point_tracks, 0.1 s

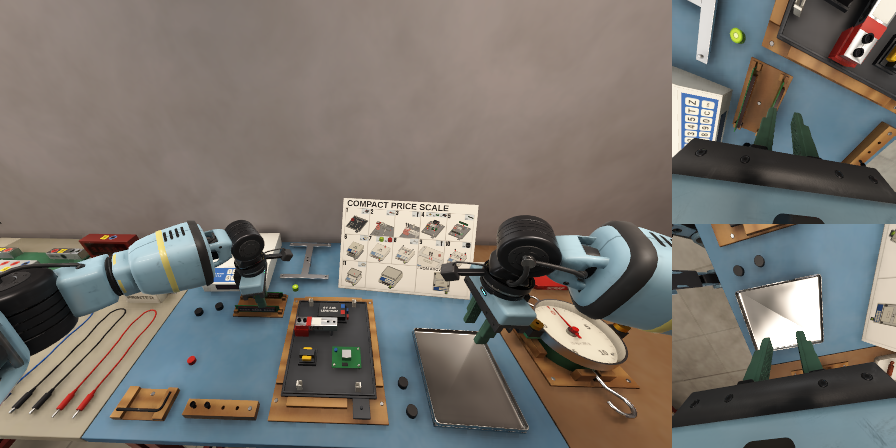R 276 205 447, -1 83 55, 2 -55 83, 33. L -200 203 617, 0 81 59, 17 58 -79, 22. Base. Camera 601, 0 -84 -55
0: (499.8, 285.1, 0.381)
1: (481.9, 339.9, 0.425)
2: (468.6, 314.6, 0.469)
10: (251.7, 267.1, 0.546)
11: (260.7, 304.2, 0.600)
12: (262.1, 291.2, 0.633)
base: (0.000, 0.000, 0.000)

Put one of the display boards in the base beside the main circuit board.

0: (499.5, 285.1, 0.381)
1: (481.7, 339.7, 0.425)
2: (468.5, 314.7, 0.469)
10: (243.7, 267.2, 0.565)
11: (252.0, 303.0, 0.620)
12: (256.2, 290.2, 0.653)
